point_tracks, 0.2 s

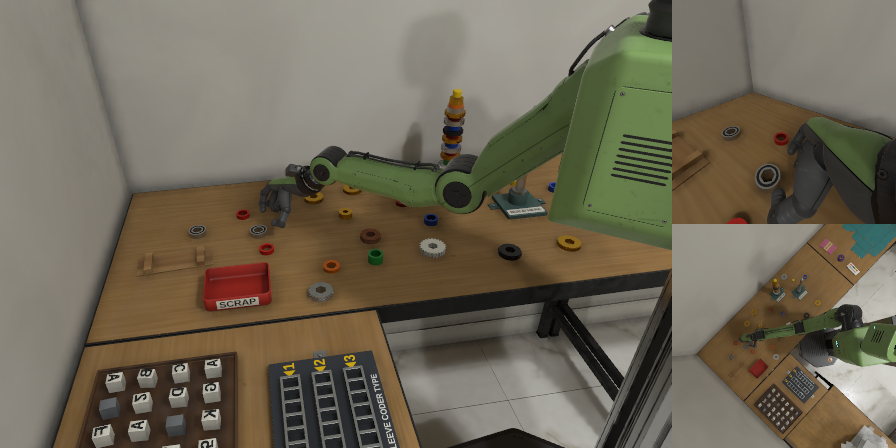R -160 -11 1223, -44 85 28, -48 -49 73, 34, tips 16 14 109, 16 80 110, 6 44 74, -10 40 66. Base. Camera 704, -2 -83 -56
0: (287.8, 173.2, 1.190)
1: (270.8, 224.0, 1.204)
2: (262.0, 213.0, 1.243)
3: (0.016, 0.014, 0.109)
4: (0.016, 0.080, 0.110)
5: (0.006, 0.044, 0.074)
6: (-0.010, 0.040, 0.066)
base: (0.000, 0.000, 0.000)

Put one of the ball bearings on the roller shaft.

0: (279.4, 179.1, 1.188)
1: (263.5, 230.3, 1.201)
2: (254.1, 219.2, 1.240)
3: (0.015, 0.013, 0.110)
4: (0.015, 0.080, 0.110)
6: (-0.010, 0.041, 0.065)
